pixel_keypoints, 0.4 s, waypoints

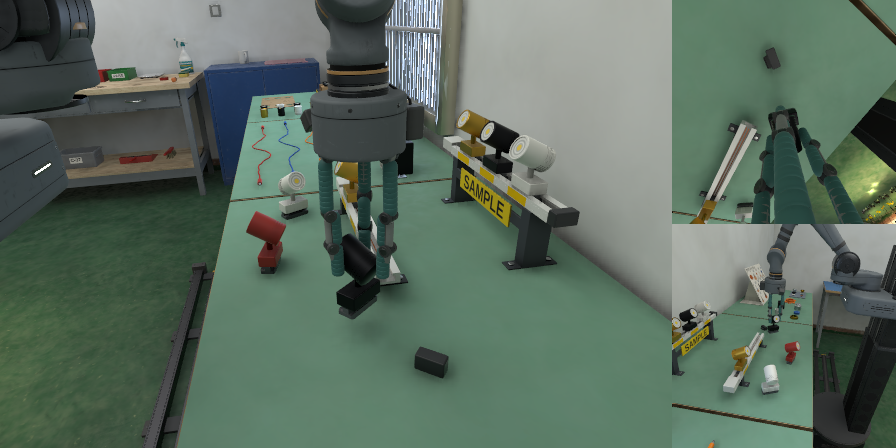R 32 43 529, 4 90 43, -18 43 -88, 47. Camera 382, -5 -90 -44

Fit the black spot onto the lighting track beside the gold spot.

R541410499532533491550567508
